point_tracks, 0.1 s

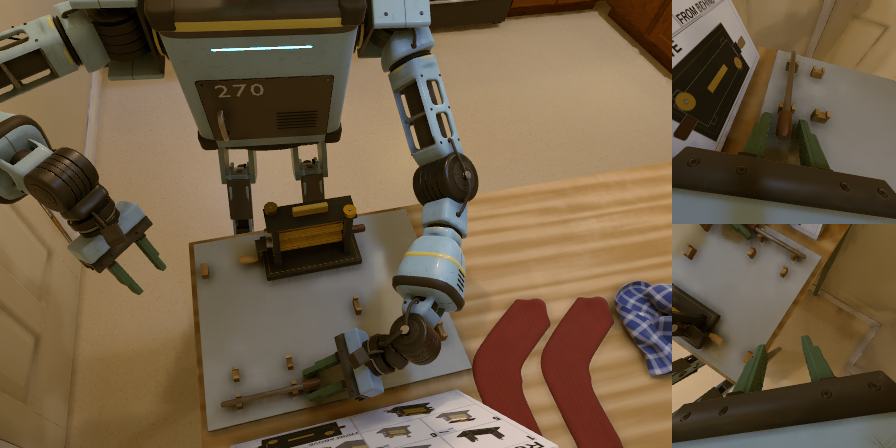R -322 87 781, 32 72 61, -52 68 -52, 44. L -42 290 835, -85 45 28, -24 -79 57, 34. Base. Camera 872, 4 -59 -80
0: (100.8, 223.4, 0.708)
1: (159.3, 260.8, 0.798)
2: (131.5, 288.5, 0.764)
10: (368.9, 358.2, 0.801)
11: (308.6, 368.5, 0.850)
12: (314.7, 397.7, 0.819)
base: (0.000, 0.000, 0.000)

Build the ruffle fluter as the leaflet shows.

10: (368.8, 358.1, 0.801)
11: (310.5, 377.5, 0.840)
12: (312.8, 388.3, 0.829)
